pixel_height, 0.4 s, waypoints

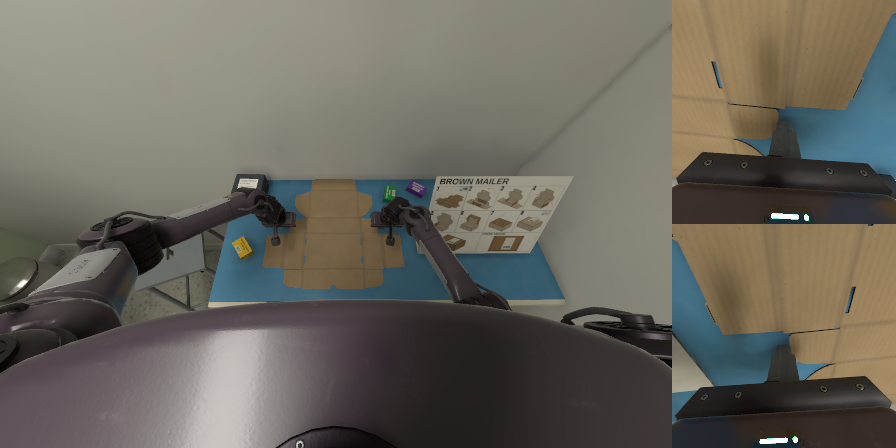R 177 783 418, -5 96 26, -100 -4 -1, 0. L -196 783 418, 5 96 26, -100 5 1, 0. Base. Camera 798, 0 88 48, 100 0 0

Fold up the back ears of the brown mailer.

R378221041500500501501 L287221041500500500501 B500500500
